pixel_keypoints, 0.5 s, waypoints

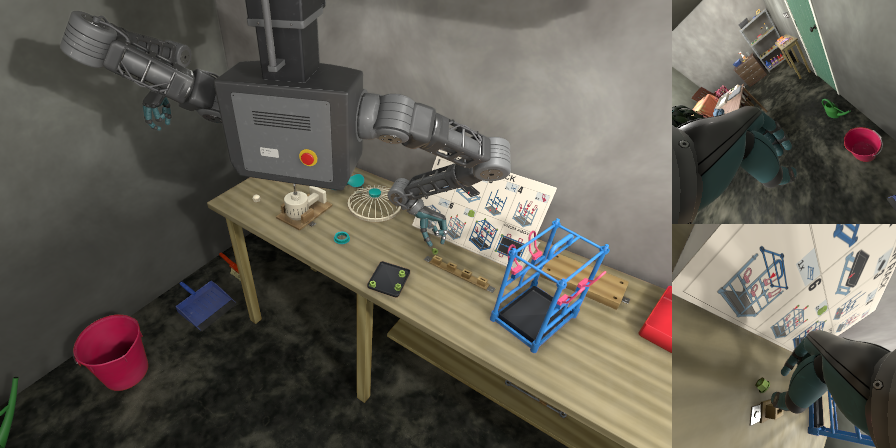R 352 63 1539, 17 98 7, 97 -18 17, 17, tips 15 25 124, 15 69 125, 6 44 74, -10 40 66. L -566 -326 1421, 2 78 63, 56 -53 63, 26, tips 15 -26 124, 24 -68 126, 6 -67 125, -10 -40 66. Base. Camera 1078, -3 -78 -63

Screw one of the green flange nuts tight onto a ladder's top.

R591487514591537513602535514t500499500i500500500m500500500r500500500 L316296500333344502319354498t500501500i500499500m500499500r500500500 B500500500
